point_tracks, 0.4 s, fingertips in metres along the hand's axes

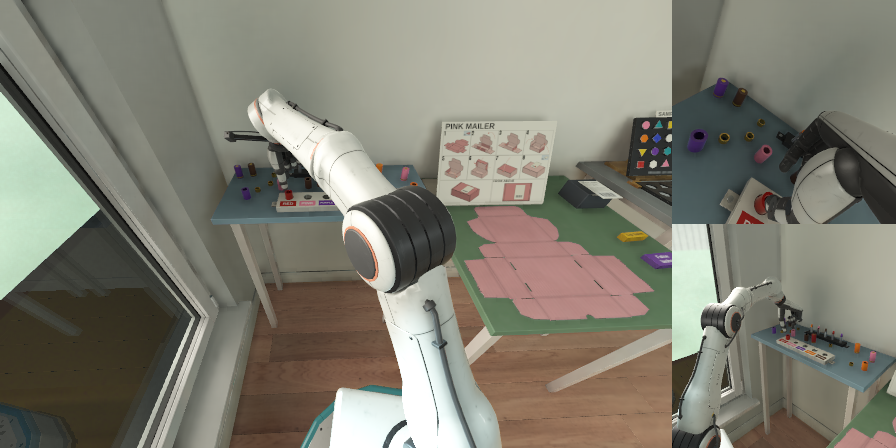R -169 -151 801, -1 71 71, -4 -71 70, 22, tips 21 36 176, 21 98 178, 9 62 104, -14 57 94, -31 56 84. Base. Camera 515, 0 -74 -67
0: (278.9, 144.2, 0.716)
1: (283.7, 181.6, 0.786)
2: (285.0, 174.3, 0.815)
3 thumb: (0.021, 0.036, 0.176)
4 index: (0.021, 0.098, 0.178)
5 middle: (0.009, 0.062, 0.104)
6 ring: (-0.014, 0.057, 0.094)
7 little: (-0.031, 0.056, 0.084)
base: (0.000, 0.000, 0.000)

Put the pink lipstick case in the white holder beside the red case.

0: (273.3, 139.1, 0.767)
1: (278.3, 174.7, 0.837)
2: (279.8, 168.1, 0.867)
4 index: (0.021, 0.097, 0.178)
5 middle: (0.009, 0.062, 0.105)
7 little: (-0.030, 0.055, 0.084)
